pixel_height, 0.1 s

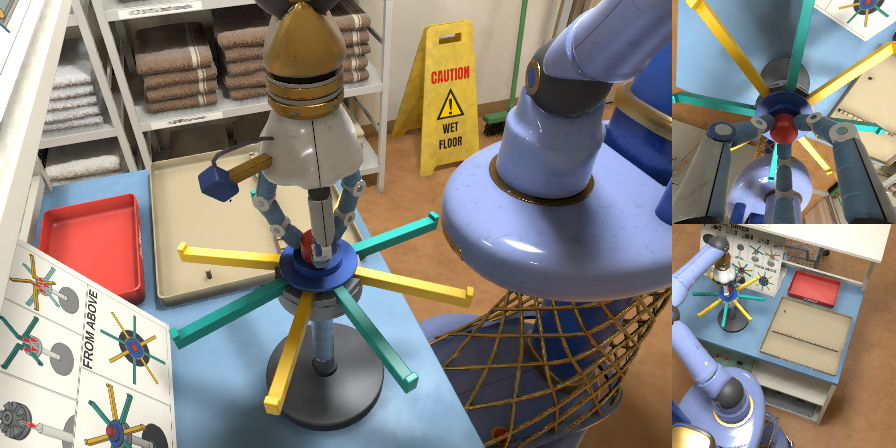R -27 345 369, 1 100 0, -21 0 98, 25, tips 0 -20 146, 18 10 146, -18 11 146. Base. Camera 585, -1 66 75, 100 2 0

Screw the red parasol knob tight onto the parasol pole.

R315238240500557500485t500515493i482490491m518488490 B500500500
